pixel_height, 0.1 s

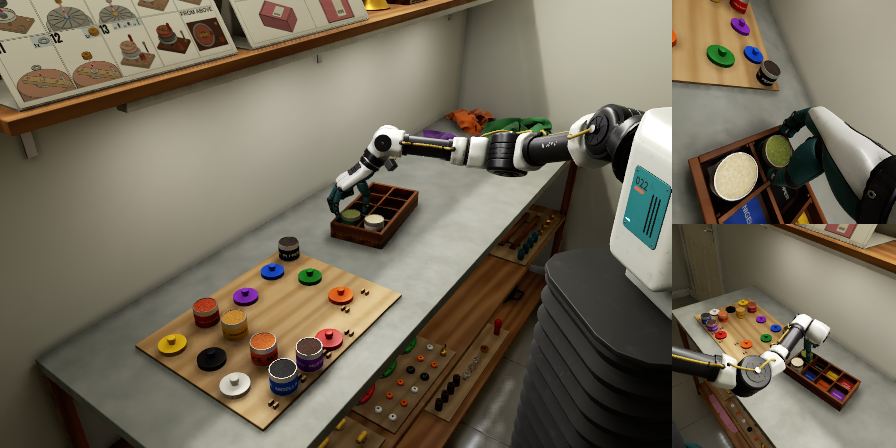R 31 716 1327, 1 100 2, -98 1 -19, 61, tips 15 9 124, 24 84 125, 6 84 126, -10 41 57, -22 41 52. Base. Camera 792, -1 50 87, 100 1 0

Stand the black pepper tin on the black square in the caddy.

R346200116499502501506t500498500i500504500m500504500r500499505l500499504
